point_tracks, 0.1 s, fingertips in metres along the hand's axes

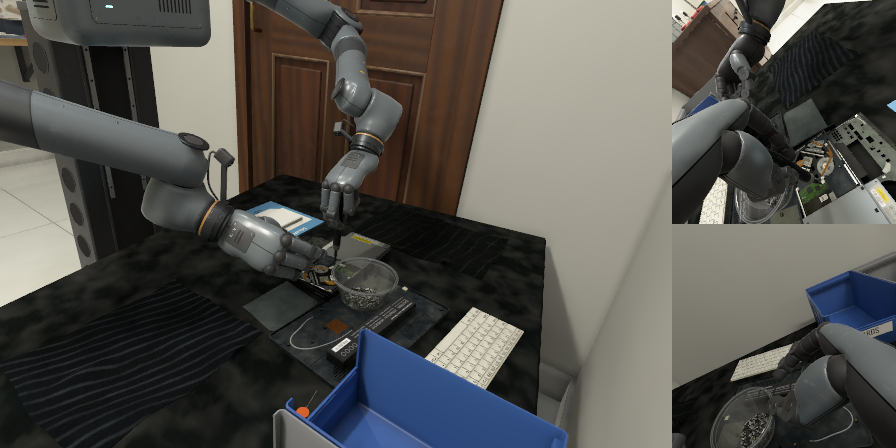R -40 45 640, 69 28 67, 55 39 -73, 8, tips 16 29 123, 25 64 125, 6 44 75, -13 40 67. L 4 -9 788, -6 91 40, 53 -31 79, 8, tips 16 -34 123, 24 -57 124, 6 -59 124, -14 -43 56. Base. Camera 960, 7 -90 -44
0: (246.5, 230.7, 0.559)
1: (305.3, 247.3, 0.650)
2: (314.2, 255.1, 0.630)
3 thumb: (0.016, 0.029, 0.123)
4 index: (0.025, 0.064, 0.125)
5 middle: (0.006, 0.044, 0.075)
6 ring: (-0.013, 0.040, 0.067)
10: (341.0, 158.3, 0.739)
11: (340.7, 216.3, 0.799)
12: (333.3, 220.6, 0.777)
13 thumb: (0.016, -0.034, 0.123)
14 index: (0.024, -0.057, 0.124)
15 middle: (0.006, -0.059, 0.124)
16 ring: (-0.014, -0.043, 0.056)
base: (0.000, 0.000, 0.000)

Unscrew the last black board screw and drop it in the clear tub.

0: (246.6, 230.7, 0.559)
1: (305.3, 247.3, 0.650)
2: (314.2, 255.1, 0.629)
3 thumb: (0.017, 0.029, 0.124)
4 index: (0.025, 0.063, 0.125)
10: (343.9, 157.6, 0.742)
11: (341.3, 217.0, 0.795)
12: (332.9, 218.3, 0.784)
13 thumb: (0.022, -0.069, 0.106)
14 index: (0.023, -0.039, 0.116)
15 middle: (0.006, -0.039, 0.113)
16 ring: (-0.013, -0.042, 0.057)
